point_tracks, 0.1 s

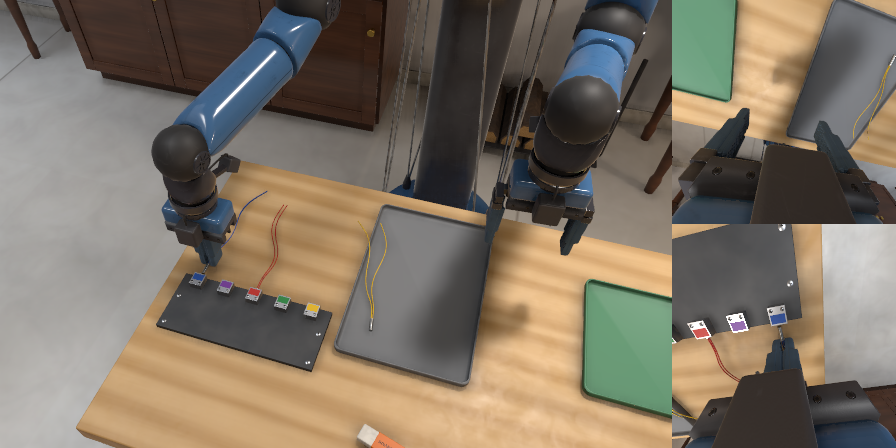R -205 51 900, 0 65 76, -96 -22 19, 5. L 271 18 778, 0 64 76, -98 -16 14, 94. Camera 743, 0 -64 -76
0: (195.2, 204.7, 0.808)
1: (216.5, 255.8, 0.898)
2: (202.6, 252.2, 0.902)
10: (551.9, 175.4, 0.687)
11: (485.8, 229.1, 0.787)
12: (568.4, 242.4, 0.770)

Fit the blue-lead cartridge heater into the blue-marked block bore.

0: (195.1, 205.0, 0.808)
1: (215.2, 255.7, 0.898)
2: (203.8, 252.8, 0.902)
10: (552.1, 175.4, 0.687)
11: (485.9, 229.1, 0.786)
12: (568.5, 242.4, 0.770)
